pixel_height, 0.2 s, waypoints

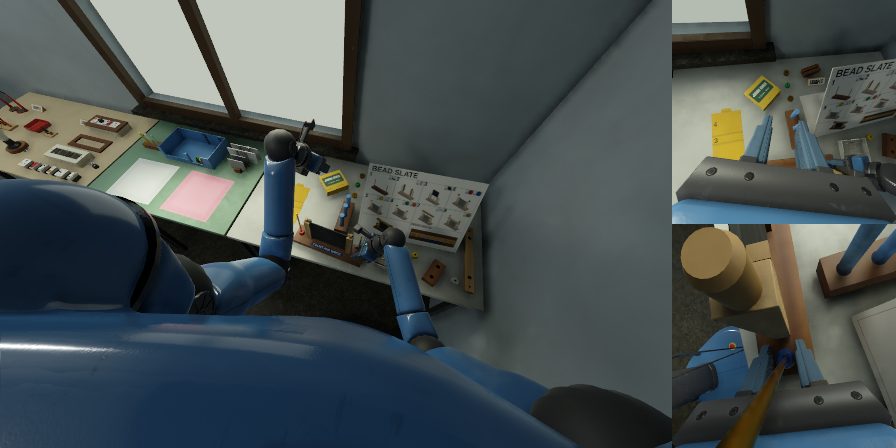R 83 824 347, -42 89 18, 39 0 92, 33. L -50 540 533, 36 79 50, 81 0 -59, 33. Base. Camera 868, 0 87 50, 100 0 0

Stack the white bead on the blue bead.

R358250062500500500500 L320165329 B500500500
